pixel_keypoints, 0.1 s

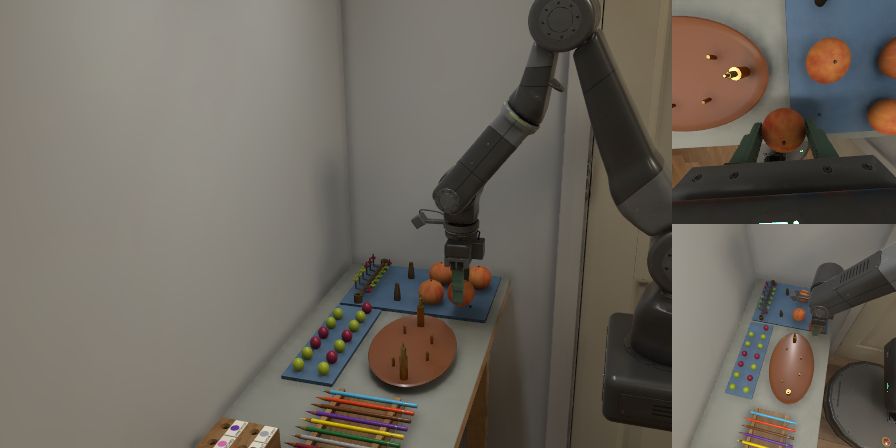R 254 135 1443, 5 94 34, 33 -34 88, 55. Camera 703, -5 -94 -34

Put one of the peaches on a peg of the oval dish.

R614528468611623470617601468
